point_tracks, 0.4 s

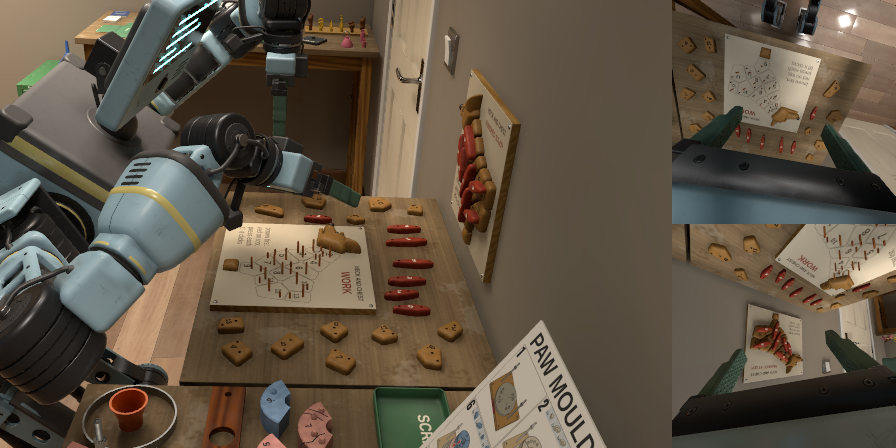R -22 -47 1011, 60 26 76, -74 -18 65, 110. L -98 -189 1220, -6 88 47, -4 -47 88, 110. Camera 695, 6 -88 -47
0: (265.1, 164.5, 0.920)
1: (353.7, 198.0, 0.969)
2: (289.2, 185.1, 1.053)
10: (280.8, 48.9, 1.164)
11: (280.8, 104.6, 1.278)
12: (278.1, 129.4, 1.163)

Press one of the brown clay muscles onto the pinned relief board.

0: (267.3, 170.5, 0.960)
1: (324.9, 240.8, 1.009)
2: (277.0, 199.1, 1.092)
10: (280.8, 48.8, 1.164)
11: (280.7, 104.6, 1.278)
12: (278.1, 129.4, 1.163)
